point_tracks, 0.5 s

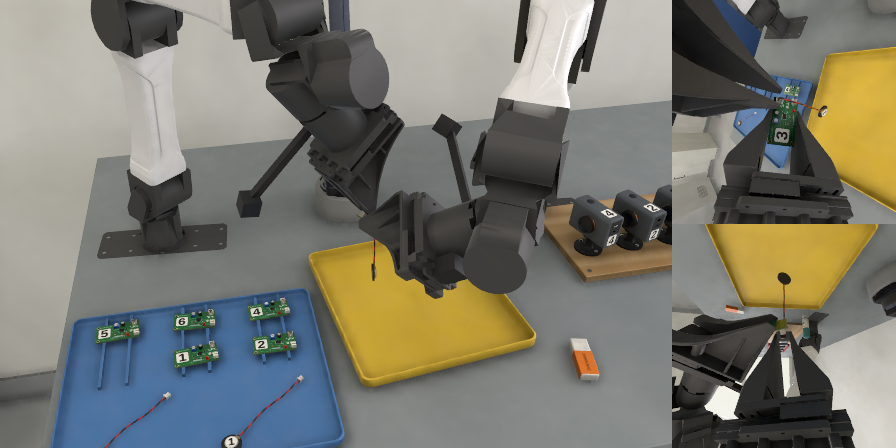R 33 -23 764, 57 50 65, -52 -40 76, 15. L 47 4 764, -77 29 57, 64 42 65, 29. Camera 619, 0 -81 -58
0: (302.2, 145.1, 0.685)
1: (370.7, 209.2, 0.750)
2: (354.5, 198.2, 0.777)
10: (462.9, 194.4, 0.695)
11: (386.1, 234.6, 0.779)
12: (361.6, 217.6, 0.748)

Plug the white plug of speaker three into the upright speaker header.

0: (300.8, 142.6, 0.685)
1: (367.8, 206.6, 0.752)
2: (353.6, 196.8, 0.775)
10: (462.9, 194.2, 0.695)
11: (383.8, 232.6, 0.776)
12: (364.3, 219.2, 0.751)
